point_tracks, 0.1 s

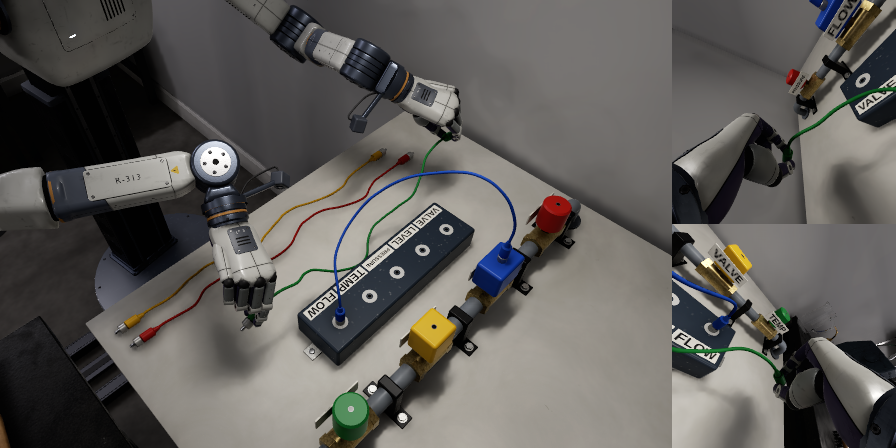R -123 133 779, -9 89 44, 57 41 -72, 3, tips 15 35 124, 15 61 126, 7 45 63, -10 43 56, -22 42 51. L 218 -173 1015, 46 34 82, -80 -25 55, 3, tips 15 -34 124, 16 -60 125, 7 -45 63, -10 -43 56, -22 -42 51. Base. Camera 807, 0 -64 -76
0: (254.4, 241.3, 0.727)
1: (249.0, 308.0, 0.787)
2: (255.9, 316.0, 0.771)
3: (0.015, 0.035, 0.124)
4: (0.015, 0.061, 0.126)
5: (0.007, 0.045, 0.063)
6: (-0.010, 0.043, 0.056)
7: (-0.022, 0.042, 0.051)
10: (427.5, 101.1, 0.917)
11: (441.7, 133.0, 1.021)
12: (452.7, 134.8, 1.008)
13: (0.015, -0.034, 0.124)
14: (0.016, -0.060, 0.125)
15: (0.007, -0.045, 0.063)
16: (-0.010, -0.043, 0.056)
17: (-0.022, -0.042, 0.051)
base: (0.000, 0.000, 0.000)

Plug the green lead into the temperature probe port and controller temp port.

0: (241.3, 233.7, 0.697)
1: (248.6, 302.4, 0.762)
2: (253.5, 309.7, 0.746)
3: (0.016, 0.047, 0.120)
4: (0.017, 0.048, 0.121)
6: (-0.010, 0.044, 0.056)
10: (424.4, 86.1, 0.884)
11: (438.2, 129.3, 0.982)
12: (448.2, 129.7, 0.971)
13: (0.016, -0.046, 0.120)
14: (0.018, -0.049, 0.121)
16: (-0.010, -0.043, 0.055)
